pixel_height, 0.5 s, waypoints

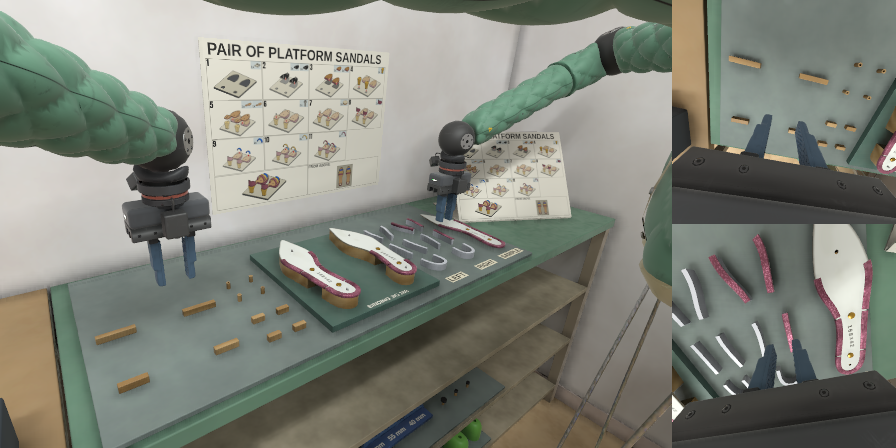R 309 360 981, 0 100 -1, 86 1 51, 23. L -240 310 536, 0 100 0, 80 0 60, 34. Camera 441, 2 37 93, 100 -4 0

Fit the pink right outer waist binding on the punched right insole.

R444223054500500500500 L174272131500500500500
